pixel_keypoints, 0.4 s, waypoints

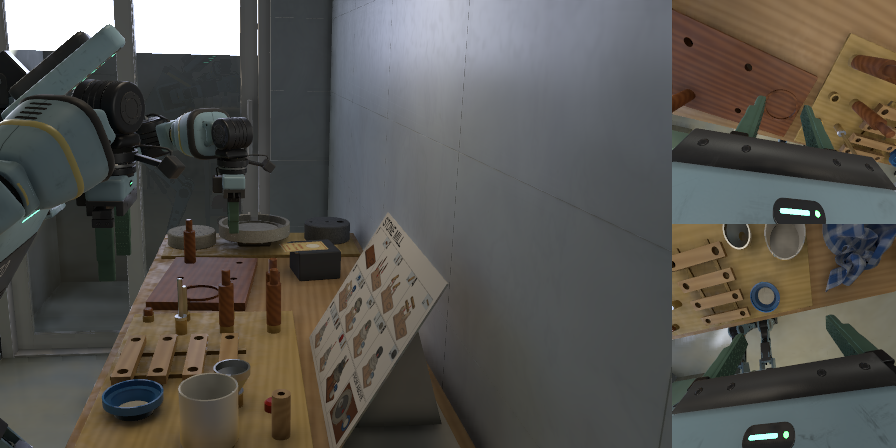R -306 48 923, -3 97 24, 13 24 -96, 110. L -235 2 1517, -3 97 25, 20 25 -95, 50. Base. Camera 1358, 3 -97 -24

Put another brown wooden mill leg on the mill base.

R277423500289531500271572500 L432436411432527410431513415 B500500500
